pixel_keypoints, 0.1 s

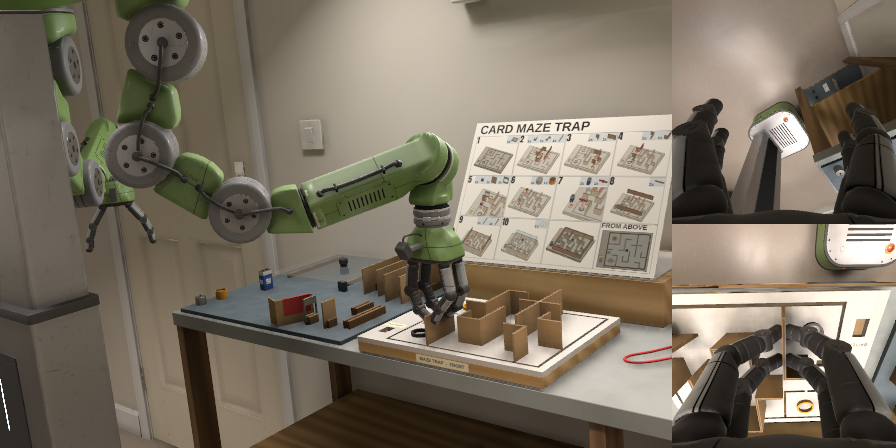R 168 146 1274, 8 98 18, -74 -6 67, 0, tips 18 -6 146, 18 7 146, -18 6 146, -18 -7 146. L -520 42 1872, 10 98 18, 97 -14 21, 126, tips 18 74 147, 18 -74 147, -18 -74 147, -18 74 147. Base. Camera 462, -10 -98 -18

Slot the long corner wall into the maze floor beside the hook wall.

R596528500605635500595632500t500529480i500458467m500459469r500539470 L279452500 B500500500
